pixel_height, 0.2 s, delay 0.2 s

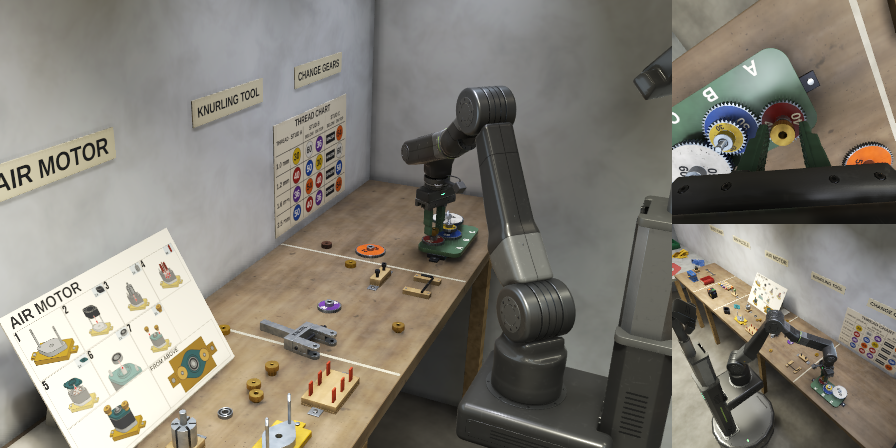R 276 767 1882, 0 100 0, -76 0 -65, 34. Base. Camera 836, 0 37 93, 100 -1 0

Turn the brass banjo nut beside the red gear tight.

R432228069500400500500 B500500500
